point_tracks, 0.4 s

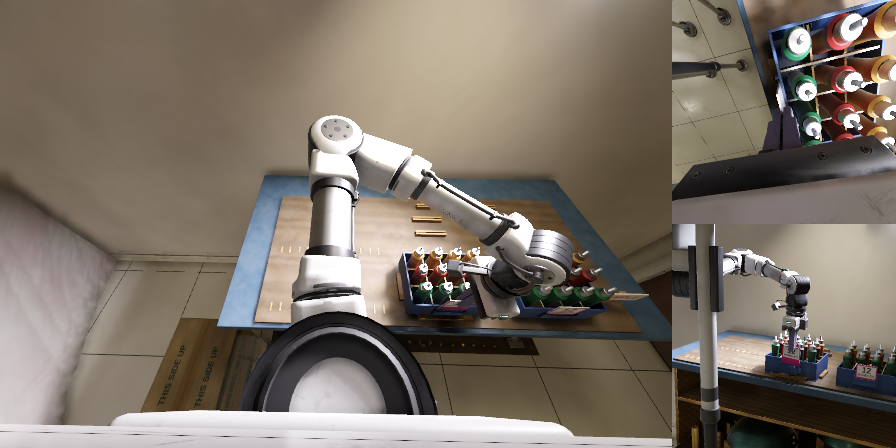R 290 177 532, -7 57 82, 2 -82 57, 1. Base. Camera 1451, 0 -61 -79
0: (496.2, 281.6, 0.434)
1: (464.0, 305.5, 0.526)
2: (461.4, 296.1, 0.538)
base: (0.000, 0.000, 0.000)

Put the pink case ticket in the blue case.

0: (493.2, 281.4, 0.436)
1: (463.3, 305.2, 0.529)
2: (460.7, 296.2, 0.540)
